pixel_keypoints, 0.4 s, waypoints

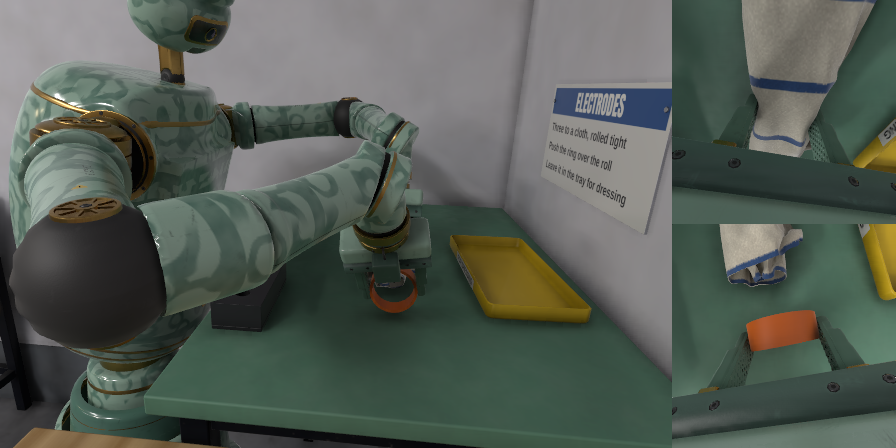R 82 91 635, 20 66 73, 98 -9 -18, 67. L 91 57 790, -6 100 4, 98 6 -16, 51. Base. Camera 1184, 3 -95 -30

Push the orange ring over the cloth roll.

R541510505527593503577589504 L555441506568543500533539498 B500500500
